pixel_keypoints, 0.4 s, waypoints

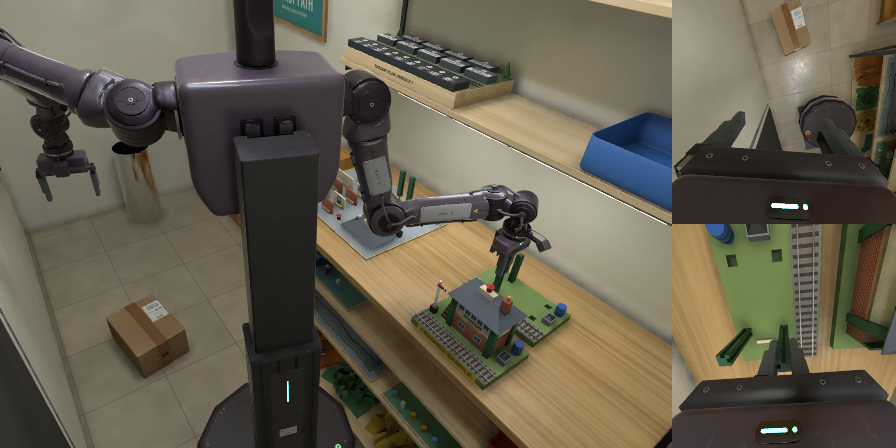R 461 126 1289, -4 81 59, -81 32 -50, 15. L -727 -85 1291, -5 81 59, 95 -14 28, 110. Base. Camera 941, 5 -80 -59

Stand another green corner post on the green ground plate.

R675520505665569502661573508 L226396500 B500500500
